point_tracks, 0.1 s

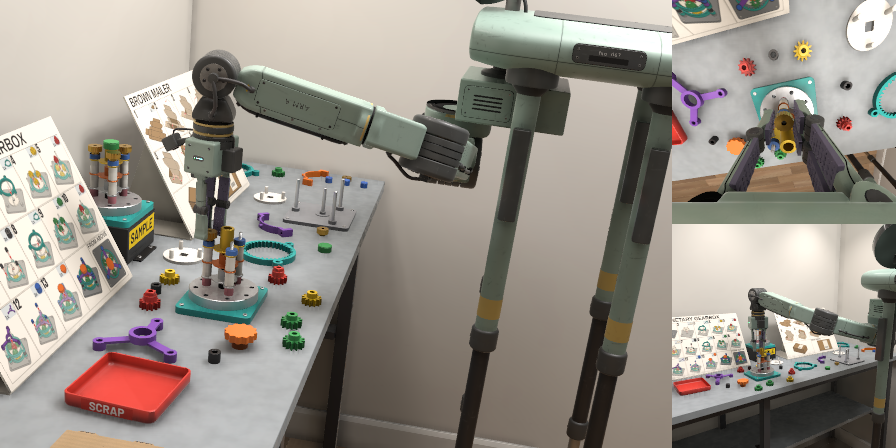R -208 3 1428, -11 94 31, 36 -26 90, 24. Base. Camera 600, 10 -94 -31
0: (210.8, 152.6, 1.390)
1: (199.3, 228.1, 1.408)
2: (212.6, 221.2, 1.447)
base: (0.000, 0.000, 0.000)

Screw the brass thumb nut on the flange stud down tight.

0: (210.6, 152.7, 1.390)
1: (197.5, 229.1, 1.403)
2: (213.9, 220.5, 1.451)
